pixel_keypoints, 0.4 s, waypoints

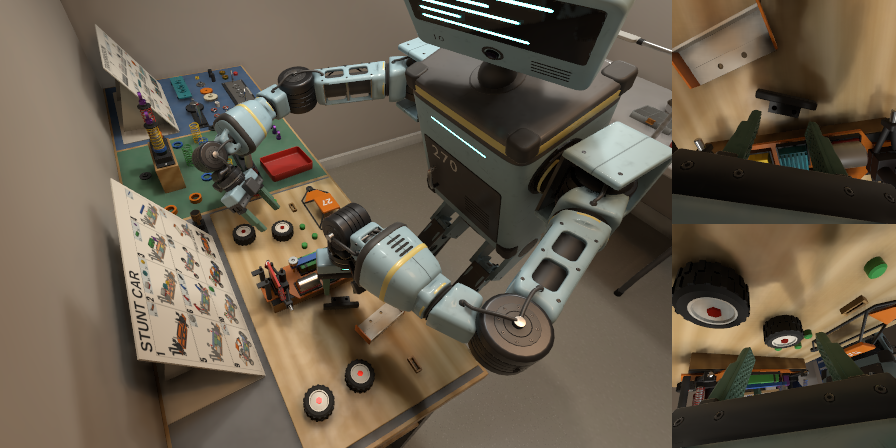R -181 -21 931, 59 67 45, 29 -70 65, 75. L 12 147 793, -4 68 73, -99 4 -10, 55. Base. Camera 742, 4 -68 -73

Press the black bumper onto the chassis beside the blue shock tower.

R400439499424505500439469500 L507550507488599507520596507 B500500500
